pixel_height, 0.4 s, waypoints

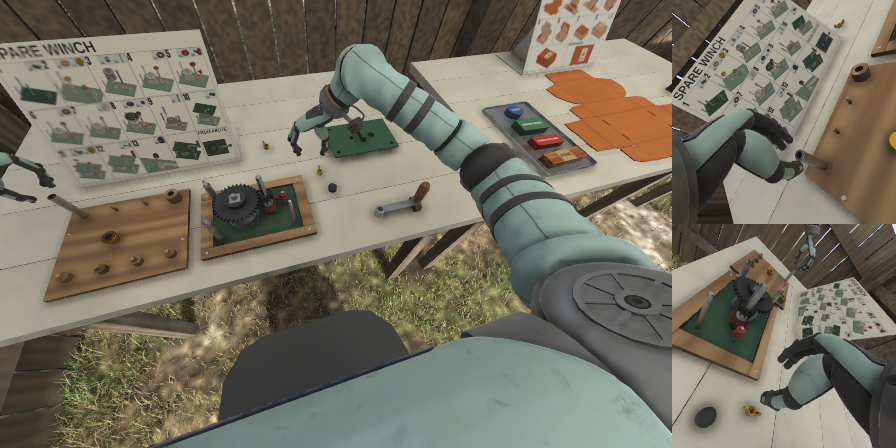R -47 384 424, 0 100 0, -100 0 6, 44, tips 13 11 105, 20 68 105, 5 68 105. L -596 385 288, 1 100 1, -15 1 -99, 26, tips 13 -20 104, 20 -58 105, 5 -59 105. Base. Camera 499, 3 87 50, 100 -4 0

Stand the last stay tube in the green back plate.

R310150116500500500499t500500500i500500500m500500500 L051197087500500500501t500500500i500499500m500500500 B500500500
